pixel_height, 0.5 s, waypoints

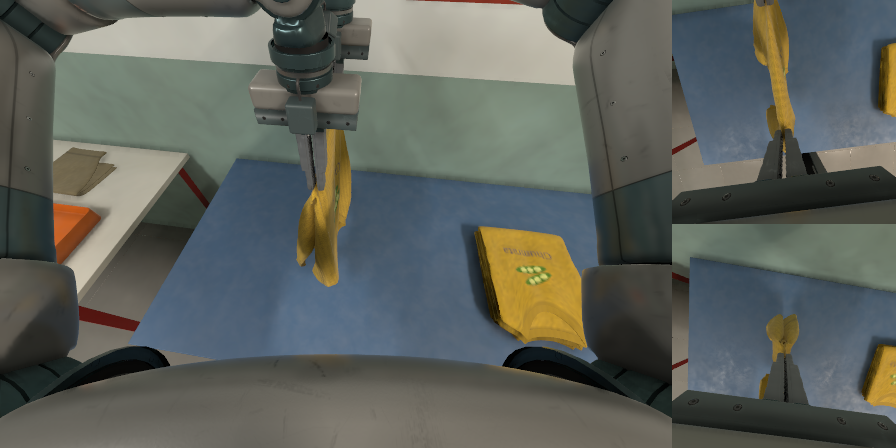R -4 290 502, 0 100 0, 99 0 -13, 2. L -35 289 285, 0 100 -1, 99 -1 -13, 6. Base. Head 0 56. Camera 720, 0 83 56, 100 0 0

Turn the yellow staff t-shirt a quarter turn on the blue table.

R333112431499501499498 L316181430500501500501 B500500500 E501500
